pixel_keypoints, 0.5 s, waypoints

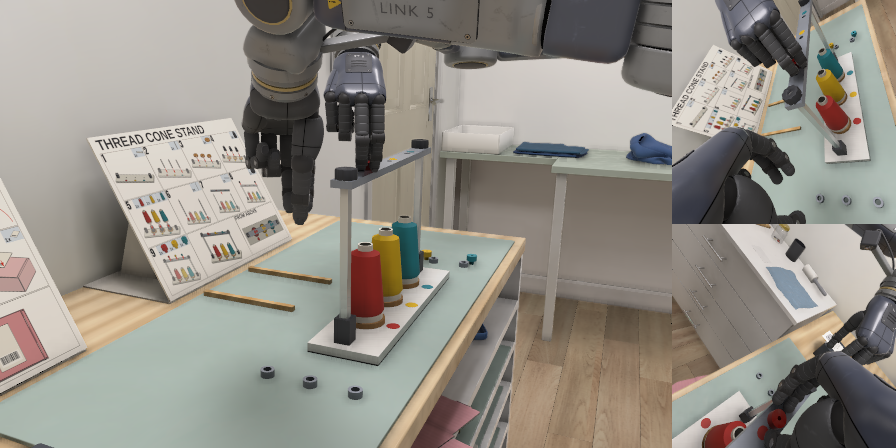R 41 -86 828, -1 97 25, -2 25 -97, 24, tips 15 27 125, 23 66 125, 6 66 126, -10 40 62, -22 40 56. L -38 -20 656, -1 97 25, 11 24 -96, 35, tips 15 -22 124, 24 -72 126, 6 -72 125, -10 -41 66, -21 -39 59. Base. Camera 372, 0 -97 -25

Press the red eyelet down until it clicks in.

R524244522523381512524384518t500501500i500499500m500500500r500500504l501499503 L462293500464477503461462497t501499500i500500500m500499500r500500500l500500500 B500500500
